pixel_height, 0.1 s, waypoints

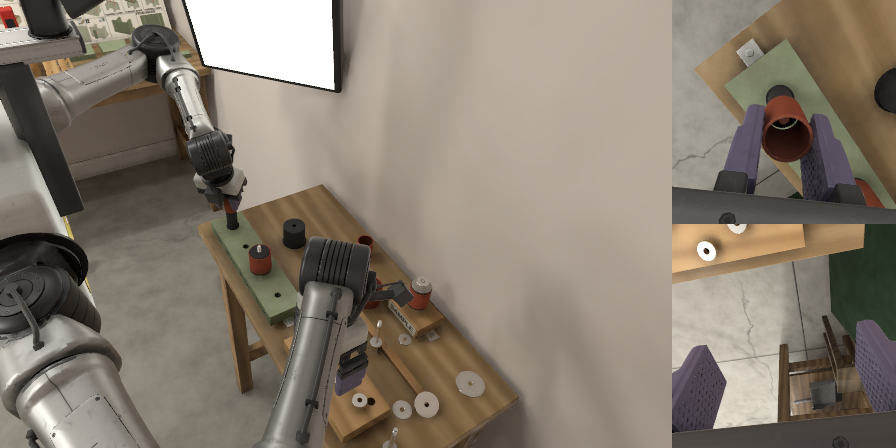R 23 593 378, 0 100 0, 53 0 -85, 94. L -205 719 852, 8 95 32, 97 0 -24, 29. Base. Camera 842, 4 67 74, 100 -6 0

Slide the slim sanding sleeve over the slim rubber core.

L229209093500501500498 B500500500
